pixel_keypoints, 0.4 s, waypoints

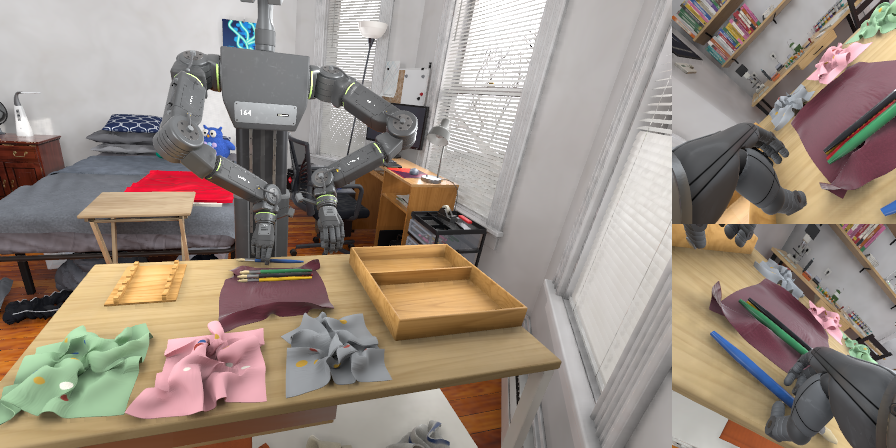R -206 115 1014, -8 93 36, 10 37 -92, 13, tips 15 21 90, 14 57 91, 5 37 63, -8 34 55, -18 33 50. L -30 66 967, -4 98 21, -26 -21 94, 44, tips 13 -11 105, 18 -67 105, 3 -68 105, -11 -68 102, -23 -70 91. Base. Camera 499, 8 -93 -37

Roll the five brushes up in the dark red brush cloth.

R432504503432553507431563498t500500500i500500500m500500500r500500500l501500501 L490471500486527504491538496t500500500i500500500m500500500r500500500l500500500 B500500500
